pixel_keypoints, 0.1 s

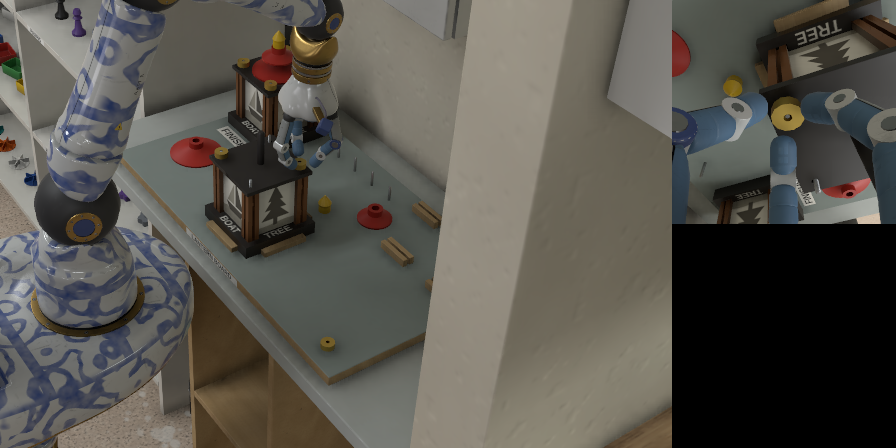R -53 -107 1762, -11 78 62, -96 -23 12, 25, tips 0 -20 147, 18 11 147, -18 10 147. Base. Camera 1173, 5 -78 -62

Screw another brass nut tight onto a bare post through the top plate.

R471305501479398507449402496t500500500i500500500m500500500 B500500500
